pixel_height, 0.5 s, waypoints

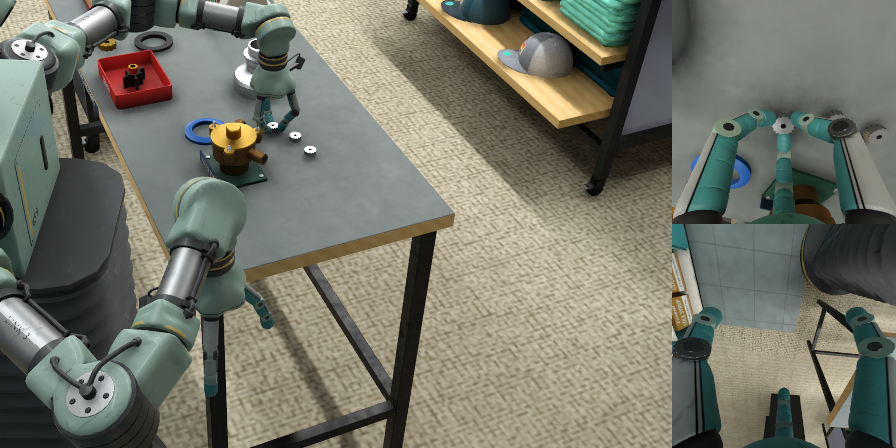R -118 972 894, 0 100 0, -3 0 100, 142, tips 0 -82 147, 71 41 147, -71 41 147. L -78 1144 1692, 1 100 0, 99 -1 -13, 20, tips 0 18 147, 16 -10 147, -15 -8 146. Base. Camera 1162, 3 64 77, 100 -5 0

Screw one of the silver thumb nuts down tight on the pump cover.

R214340190500500500500 L271105066500446500485t500492496i489506495m510506495 B500500500
